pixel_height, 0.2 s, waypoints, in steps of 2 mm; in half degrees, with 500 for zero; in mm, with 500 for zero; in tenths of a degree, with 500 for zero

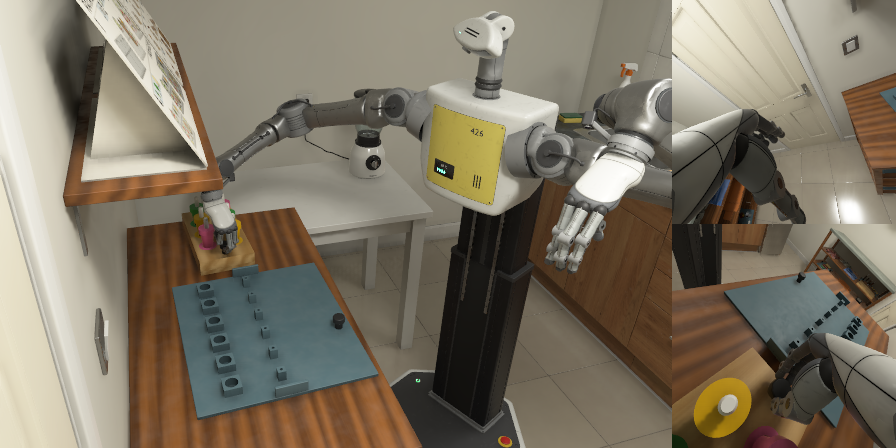R -319 953 1547, -14 97 20, 59 25 -77, 26, tips 15 28 134, 26 71 136, 6 71 135, -10 44 65. L 385 475 786, 0 100 0, 73 0 68, 104, tips 9 10 133, 25 -112 135, 7 -113 135, -11 -113 131. Base. Camera 1901, 1 49 87, 100 -2 0

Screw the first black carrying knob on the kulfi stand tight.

R224242474499555501485t501518495i498490498m500493498r500501498 L575244713 B500500500
